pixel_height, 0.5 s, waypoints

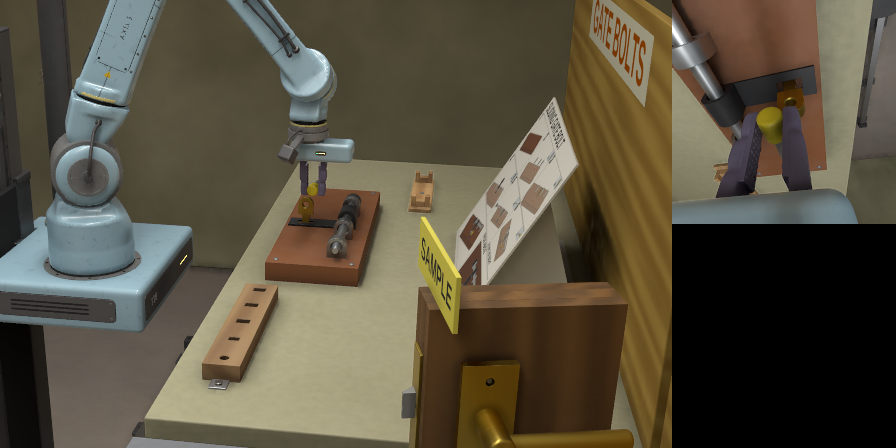R -37 508 1582, 0 100 1, -99 0 13, 18. Camera 610, 1 34 94, 100 -2 0

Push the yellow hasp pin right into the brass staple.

R308186099499499500482
